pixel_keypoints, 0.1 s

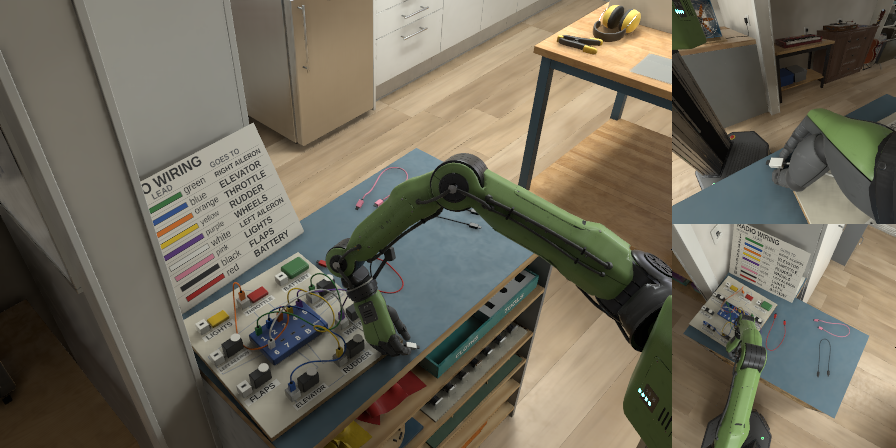R 145 247 1298, 59 55 59, -2 74 -67, 8, tips 15 30 124, 15 62 125, 6 43 74, -10 40 66. Base. Camera 1941, -4 -75 -66

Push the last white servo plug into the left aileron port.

R537637501568670499569684502t500502500i500500501m500500500r500500501 B500500500
